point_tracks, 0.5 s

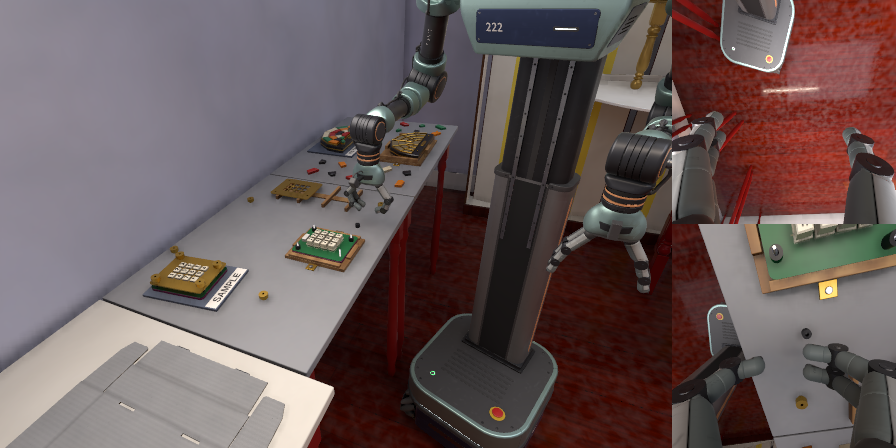R 93 -37 1118, 6 85 53, -84 -25 49, 36, tips 0 -27 129, 12 26 131, -12 26 131. L 491 93 756, 6 85 53, 86 23 -46, 126, tips 0 75 145, 12 -74 147, -12 -74 147. Base. Camera 621, -6 -85 -53
0: (367.6, 170.2, 1.054)
1: (377.1, 212.0, 1.104)
2: (359.4, 207.3, 1.132)
3: (0.000, -0.027, 0.129)
4: (0.012, 0.026, 0.131)
5: (-0.012, 0.026, 0.131)
10: (614.7, 218.0, 0.693)
11: (641.9, 283.9, 0.722)
12: (552.2, 261.8, 0.790)
13: (0.000, 0.075, 0.145)
14: (0.012, -0.074, 0.147)
15: (-0.012, -0.074, 0.147)
base: (0.000, 0.000, 0.000)

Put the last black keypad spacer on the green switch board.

0: (354.1, 177.2, 1.076)
1: (364.0, 217.8, 1.125)
2: (346.9, 213.0, 1.153)
3: (0.000, -0.028, 0.130)
10: (614.5, 218.3, 0.692)
11: (641.9, 284.2, 0.721)
12: (552.1, 262.0, 0.789)
